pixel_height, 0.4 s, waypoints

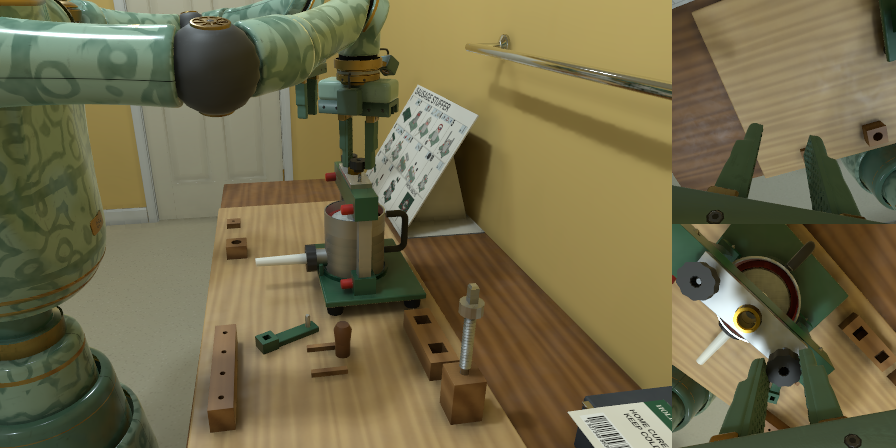R 33 230 789, 2 100 0, 92 -1 -40, 26. L -63 220 1124, 0 100 0, -38 0 -92, 36. Base. Camera 485, 0 39 92, 100 1 0

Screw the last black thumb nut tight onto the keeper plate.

R358164246501500501494 B500500500
